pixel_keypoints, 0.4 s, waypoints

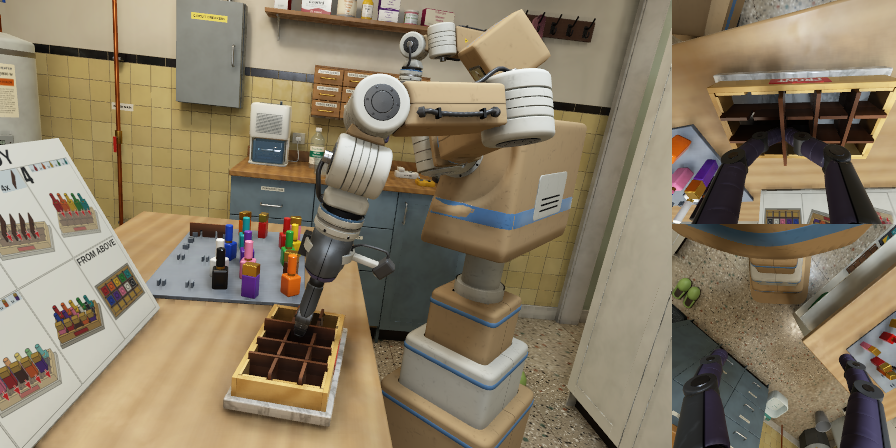R 181 -237 1202, -10 96 27, -68 13 -72, 126, tips 0 -74 146, 0 74 147. L -47 139 606, -31 89 34, -14 31 -94, 0, tips 0 7 145, 0 -7 146. Base. Camera 1223, 10 -96 -27

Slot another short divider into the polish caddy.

R571303500 L491547506t500479488i500531479 B500500500
